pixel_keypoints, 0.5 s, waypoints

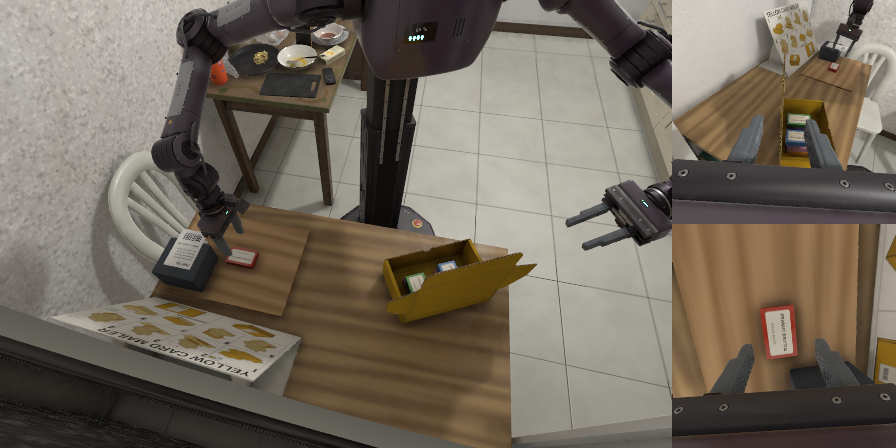R -269 43 942, 15 67 73, -25 74 -62, 65. L 470 17 689, -89 40 22, -23 -80 55, 44. Base. Camera 906, -5 -55 -83

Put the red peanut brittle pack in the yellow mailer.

R388512567411527564400566576 L810473500 B500500500
